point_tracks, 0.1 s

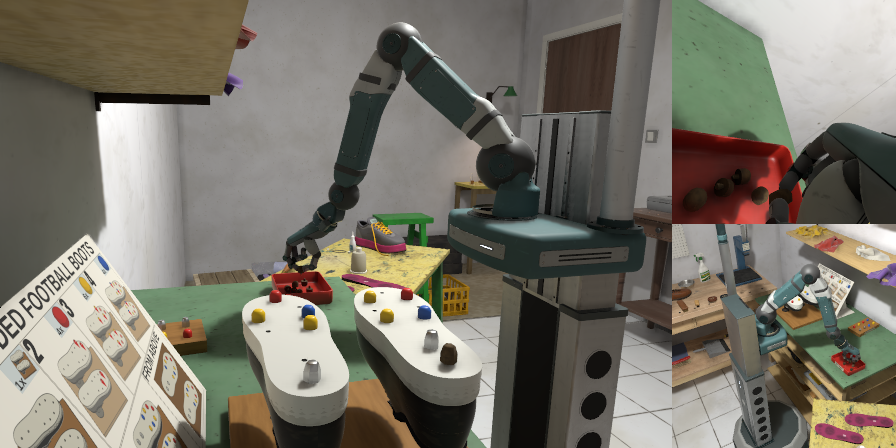R -90 124 1246, -1 98 19, -89 -9 45, 4, tips 18 33 107, 18 58 109, 7 45 63. Base. Camera 409, 1 -98 -19
0: (299.9, 225.3, 1.224)
1: (304.1, 271.5, 1.241)
2: (296.3, 270.3, 1.252)
3: (0.018, 0.033, 0.107)
4: (0.018, 0.058, 0.109)
5: (0.007, 0.045, 0.063)
base: (0.000, 0.000, 0.000)

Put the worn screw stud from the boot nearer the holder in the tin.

0: (299.4, 225.1, 1.233)
1: (302.9, 270.8, 1.251)
2: (296.4, 269.8, 1.260)
3: (0.019, 0.045, 0.100)
4: (0.020, 0.046, 0.102)
5: (0.007, 0.045, 0.062)
